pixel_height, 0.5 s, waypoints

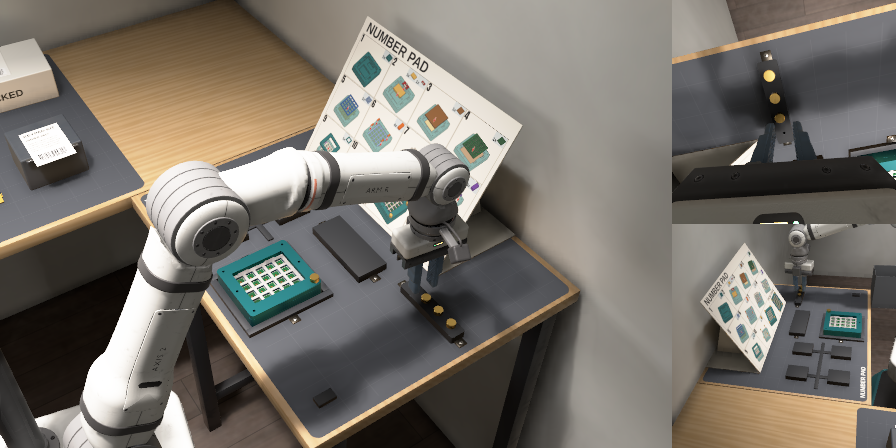R 143 924 841, -1 100 -1, -89 -2 -45, 23. Camera 985, 0 69 73, 100 0 0

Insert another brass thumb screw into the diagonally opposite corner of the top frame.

R426288042500487498500
